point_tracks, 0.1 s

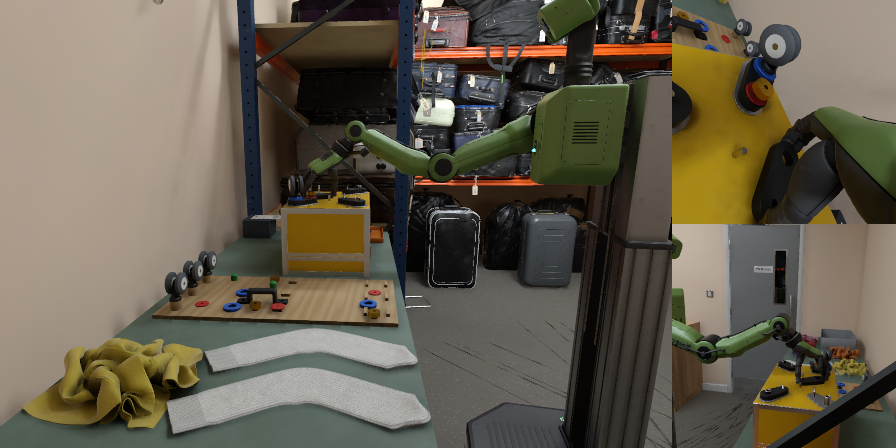R -52 -97 1319, -12 88 46, -91 8 -40, 89, tips 15 -3 125, 25 101 125, 6 100 125, -10 40 63. Base. Camera 391, 0 -98 -20
0: (322.7, 156.6, 1.264)
1: (334.2, 191.6, 1.341)
2: (302.5, 193.5, 1.297)
3: (0.015, -0.003, 0.125)
4: (0.025, 0.101, 0.125)
5: (0.006, 0.100, 0.125)
6: (-0.010, 0.040, 0.063)
base: (0.000, 0.000, 0.000)

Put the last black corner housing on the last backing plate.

0: (322.6, 153.0, 1.262)
1: (332.1, 188.4, 1.336)
2: (304.6, 189.9, 1.298)
3: (0.016, 0.028, 0.125)
4: (0.022, 0.081, 0.127)
5: (0.006, 0.085, 0.125)
6: (-0.010, 0.040, 0.060)
